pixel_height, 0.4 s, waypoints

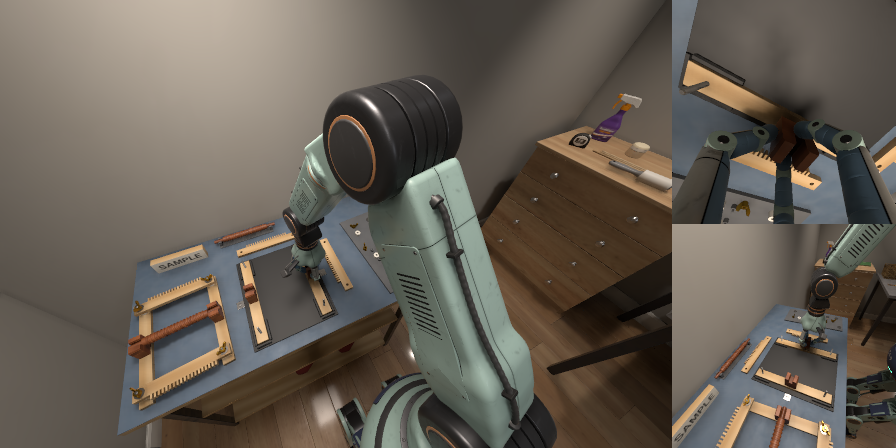R -78 649 390, -1 100 4, -42 -4 90, 22, tips 0 -16 145, 18 10 146, -18 10 147. Base. Camera 710, 0 74 67, 100 0 0

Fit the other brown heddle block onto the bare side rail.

R310272048500500500486t500505498i483495493m517496492 B500500500
